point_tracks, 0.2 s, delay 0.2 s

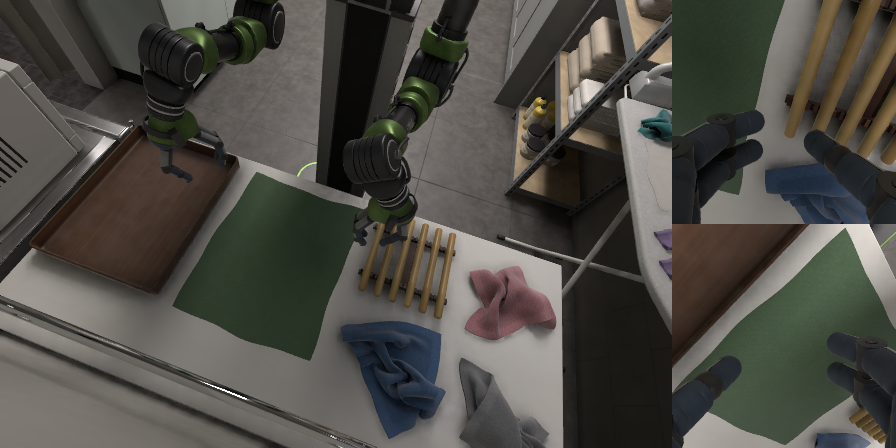R -289 -124 708, 15 49 86, 83 -54 16, 60, tips 0 -39 145, 12 38 147, -12 38 147. L 84 32 715, -19 54 82, 97 24 7, 28, tips 0 23 145, 12 -22 147, -12 -22 147. Base. Camera 1628, 9 -48 -87
0: (169.5, 124.4, 0.606)
1: (185.3, 175.4, 0.702)
2: (218.2, 156.7, 0.715)
3: (0.000, -0.039, 0.145)
4: (0.012, 0.038, 0.147)
5: (-0.012, 0.038, 0.147)
10: (391.7, 206.1, 0.617)
11: (383.7, 240.4, 0.717)
12: (362.7, 235.2, 0.713)
13: (0.000, 0.023, 0.145)
14: (0.012, -0.022, 0.147)
15: (-0.012, -0.022, 0.147)
base: (0.000, 0.000, 0.000)

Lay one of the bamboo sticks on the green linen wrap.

0: (171.2, 100.6, 0.595)
1: (178.0, 156.2, 0.686)
2: (209.4, 136.1, 0.715)
4: (0.012, 0.038, 0.146)
5: (-0.012, 0.038, 0.146)
10: (397.2, 194.7, 0.619)
11: (392.2, 228.9, 0.721)
12: (371.5, 222.1, 0.724)
14: (0.012, -0.022, 0.146)
15: (-0.012, -0.022, 0.146)
